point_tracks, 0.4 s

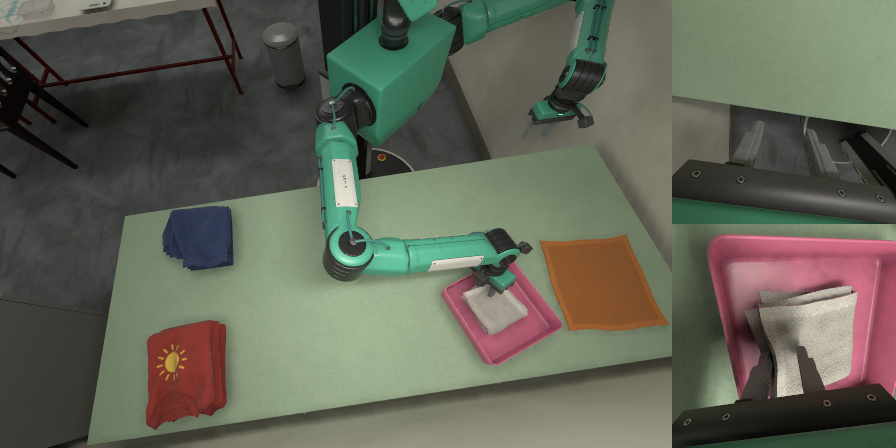R 437 186 873, 23 63 74, 49 59 -65, 31. L 626 -283 939, 6 40 91, -99 14 1, 49. Base. Camera 947, -6 -40 -91
0: (491.3, 265.3, 0.784)
1: (478.0, 280.6, 0.890)
2: (492.0, 293.2, 0.857)
10: (558.7, 103.3, 0.830)
11: (524.1, 134.3, 0.939)
12: (546.0, 131.2, 0.939)
base: (0.000, 0.000, 0.000)

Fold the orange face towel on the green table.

0: (500.4, 263.6, 0.748)
1: (482.3, 276.8, 0.859)
2: (496.5, 290.6, 0.829)
10: (558.7, 103.2, 0.830)
11: (524.1, 134.2, 0.939)
12: (546.0, 131.1, 0.939)
